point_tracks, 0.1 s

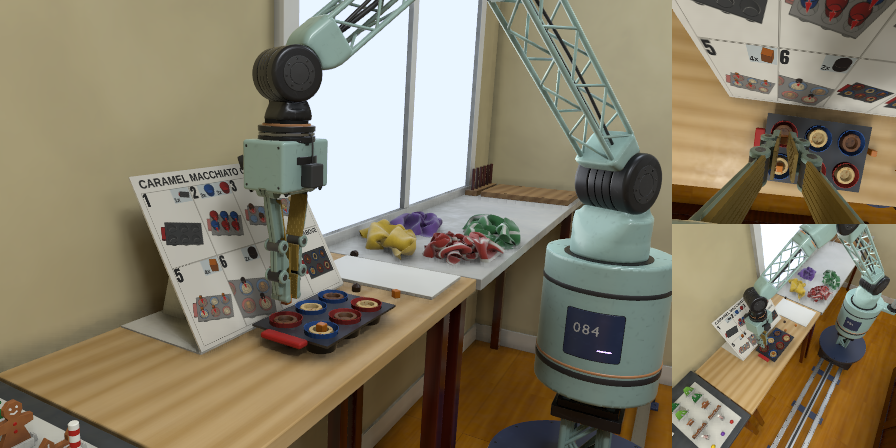R -82 101 954, -2 98 21, 55 -16 82, 13. Base. Camera 397, 2 -98 -21
0: (285.6, 212.9, 0.929)
1: (279.0, 286.7, 0.940)
2: (291.4, 281.7, 0.967)
base: (0.000, 0.000, 0.000)

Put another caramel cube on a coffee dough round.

0: (285.6, 218.3, 0.931)
1: (279.9, 291.6, 0.944)
2: (290.5, 287.1, 0.967)
